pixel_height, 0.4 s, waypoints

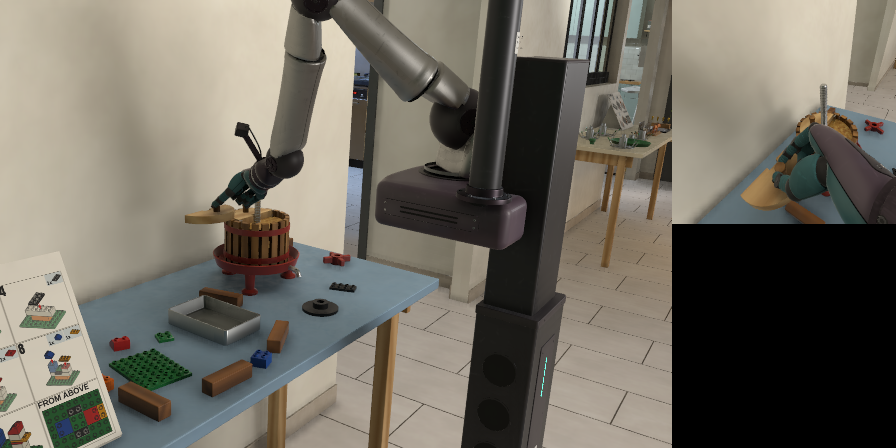R -241 381 1496, -75 66 7, 10 1 100, 5, tips 15 33 124, 15 60 126, 6 45 63, -10 43 55, -22 42 50. Base. Camera 620, 1 27 96, 100 -5 0

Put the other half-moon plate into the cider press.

R260192253499497494495t502511497i502489497m500500500r500500500l500500500 B500500500
